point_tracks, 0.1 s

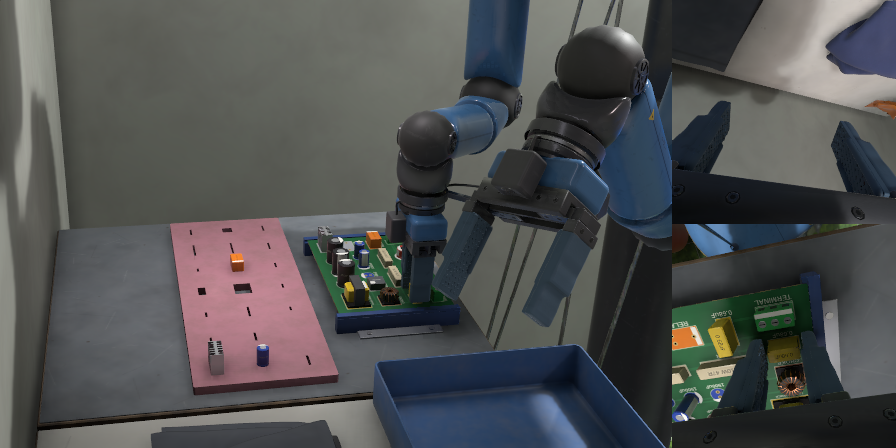R 114 89 1413, -3 91 41, 21 41 -89, 33. L 131 58 825, -46 87 -19, 61 15 -78, 94. Base. Camera 700, 3 -91 -41
0: (420.4, 208.4, 1.364)
1: (409.4, 277.0, 1.436)
2: (419.9, 294.2, 1.389)
10: (551.7, 168.9, 0.847)
11: (544.9, 307.2, 0.780)
12: (444.8, 279.2, 0.869)
base: (0.000, 0.000, 0.000)

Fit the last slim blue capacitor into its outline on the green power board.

0: (421.0, 198.9, 1.358)
1: (409.9, 268.4, 1.430)
2: (420.5, 285.3, 1.383)
10: (551.8, 168.9, 0.847)
11: (544.8, 307.4, 0.780)
12: (444.8, 279.2, 0.869)
